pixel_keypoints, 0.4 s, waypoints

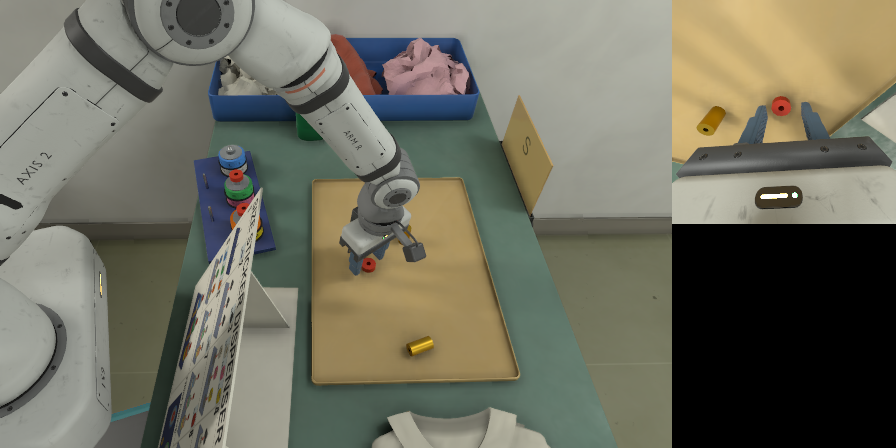R 55 64 868, -9 58 81, -78 46 -42, 45. Base. Camera 720, 1 -66 -75

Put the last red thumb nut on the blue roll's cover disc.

R535484508543538500517567498 B500500500
